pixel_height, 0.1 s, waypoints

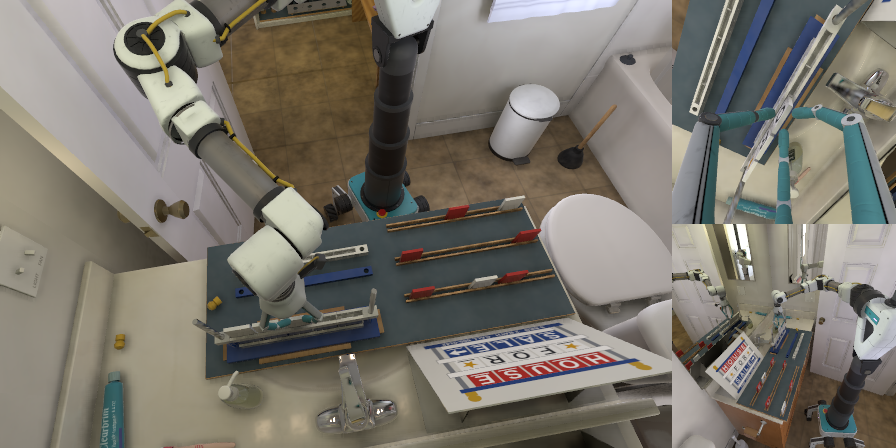R -118 738 186, 0 100 1, 16 1 -99, 27, tips 0 -20 199, 17 10 199, -18 10 200. Base. Camera 945, -4 88 47, 100 5 0

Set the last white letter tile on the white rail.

R330279220500500500499t500500500i500500500m500500500 B500501500
